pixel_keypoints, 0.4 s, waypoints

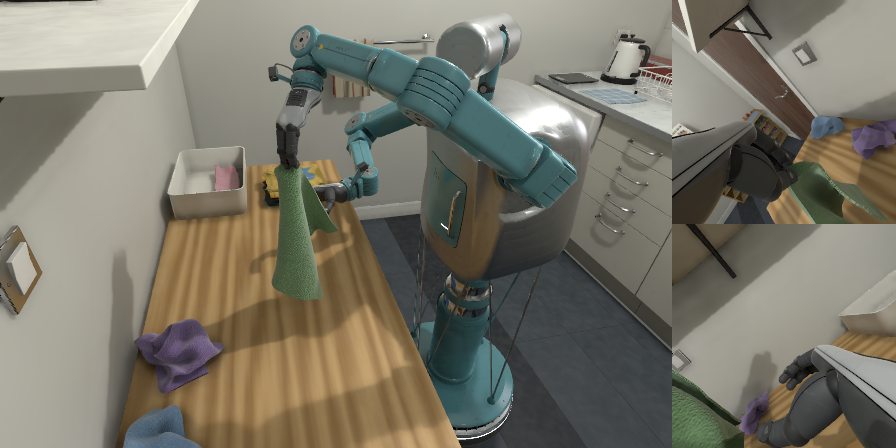R -70 -30 1096, -32 64 -70, -95 -18 27, 58, tips 15 11 125, 21 83 125, 4 83 125. L -86 -124 820, -2 87 49, 21 -48 85, 0, tips 19 -45 121, 21 -58 125, 5 -52 123. Base. Camera 772, 0 -83 -56

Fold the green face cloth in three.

R488442500487485499458478501t500500500i500500500m500500500 L454313500t502471483i498526488m500508495 B500500500
